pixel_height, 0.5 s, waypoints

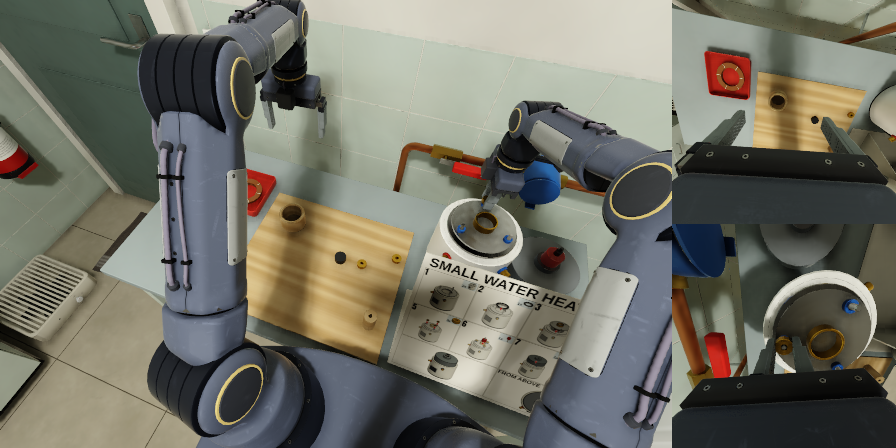R 356 609 484, 0 100 0, -21 0 -98, 23. L -90 499 607, 0 100 0, 96 0 -27, 110. Base. Head 20 56. Camera 811, 0 83 56, 100 0 0

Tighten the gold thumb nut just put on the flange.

R487198202500533500515 L295126312500499500500 B500500500 E499500
